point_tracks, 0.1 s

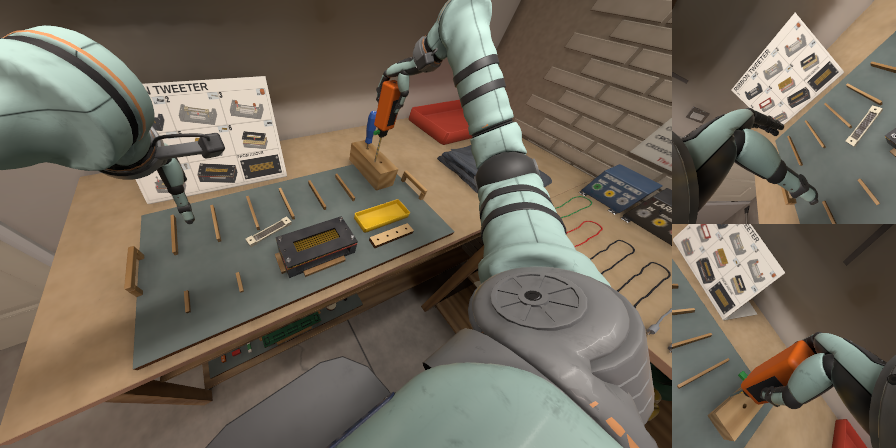R 134 -300 568, -9 64 76, -64 -63 45, 36, tips 15 14 104, 17 63 105, 3 62 105. L -238 -44 349, -7 64 77, 51 68 -52, 81, tips 13 10 103, 18 -89 104, 3 -90 105. Base. Camera 515, 7 -64 -77
0: (403.4, 45.8, 0.476)
1: (396.3, 109.0, 0.555)
2: (379.9, 100.5, 0.580)
3: (0.015, 0.014, 0.104)
4: (0.017, 0.063, 0.105)
5: (0.003, 0.062, 0.105)
10: (134.7, 118.2, 0.257)
11: (187.6, 216.4, 0.323)
12: (177.4, 176.3, 0.376)
13: (0.013, 0.010, 0.103)
14: (0.018, -0.089, 0.104)
15: (0.003, -0.090, 0.105)
base: (0.000, 0.000, 0.000)

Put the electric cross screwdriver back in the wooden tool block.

0: (409.7, 43.9, 0.499)
1: (399.8, 103.8, 0.582)
2: (388.8, 97.6, 0.602)
3: (0.017, 0.044, 0.095)
4: (0.017, 0.044, 0.100)
5: (0.003, 0.053, 0.102)
10: (134.3, 118.2, 0.257)
11: (187.3, 216.6, 0.323)
12: (177.2, 176.5, 0.375)
